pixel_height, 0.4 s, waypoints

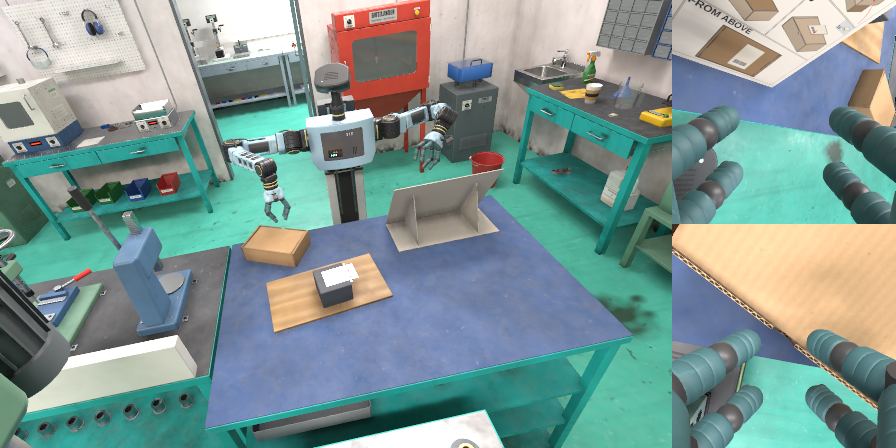R -347 814 1219, 6 98 -16, -94 0 -34, 24, tips 19 -20 131, 19 20 131, -19 21 131, -19 -21 131. L 284 706 1356, -55 65 -52, -62 -74 -27, 48, tips 18 32 131, 19 -32 131, -19 -33 131, -19 32 131. Base. Camera 936, -8 58 81, 99 13 0

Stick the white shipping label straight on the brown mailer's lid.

R277216120500500499501t500500500i500500500m500499500r500501500 L421161232500500499500t500500500i500500500m500500500r500500500 B516525542
